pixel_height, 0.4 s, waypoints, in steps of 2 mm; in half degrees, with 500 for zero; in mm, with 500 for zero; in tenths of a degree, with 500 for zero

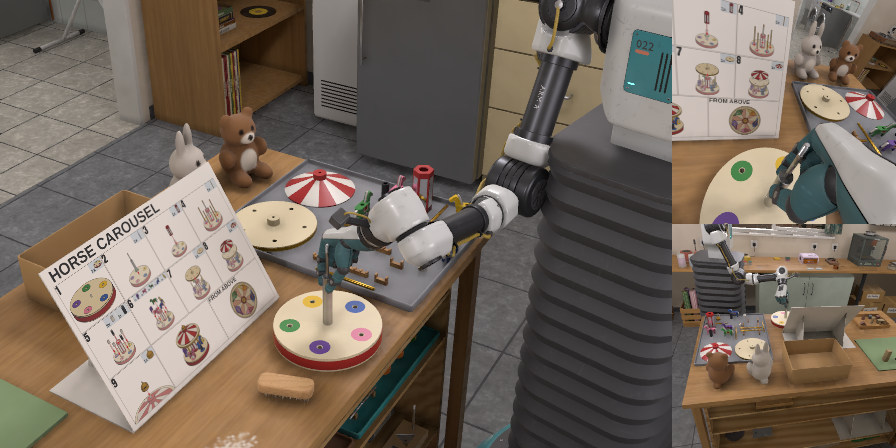R -19 935 1277, -30 94 -17, -49 0 87, 3, tips 16 34 123, 16 59 125, 7 45 62, -11 43 56, -22 42 51. Base. Camera 1860, 0 54 84, 100 0 0

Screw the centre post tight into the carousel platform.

R327281462500500500510t500492500i499509500m500500502r500499502l501500500 B500500500
